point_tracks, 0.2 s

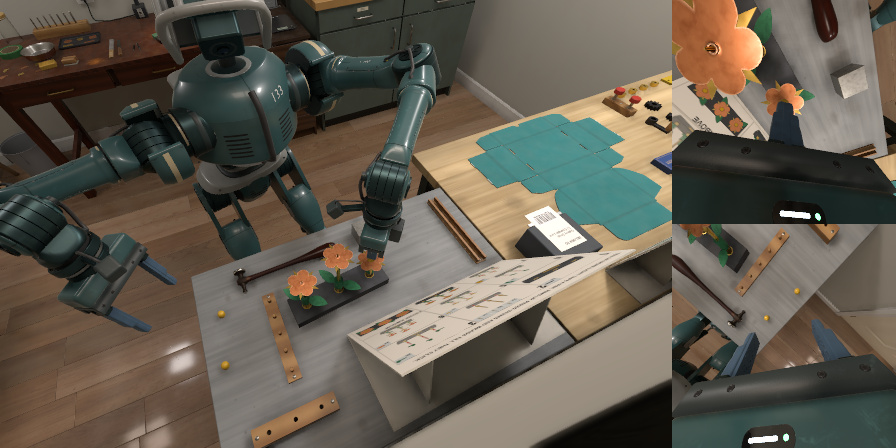R -304 131 541, 37 62 69, -20 78 -59, 74. L 77 61 681, -3 61 79, 30 -75 59, 0. Base. Camera 694, -2 -61 -79
0: (90.0, 262.6, 0.458)
1: (168.2, 276.1, 0.569)
2: (138.4, 328.0, 0.513)
10: (379.3, 216.1, 0.586)
11: (372.7, 248.0, 0.687)
12: (370.5, 255.6, 0.675)
base: (0.000, 0.000, 0.000)

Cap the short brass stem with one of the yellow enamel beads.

0: (91.1, 263.0, 0.457)
1: (168.9, 276.3, 0.568)
2: (139.6, 328.4, 0.513)
10: (379.2, 219.8, 0.593)
11: (372.5, 250.4, 0.694)
12: (370.3, 258.0, 0.682)
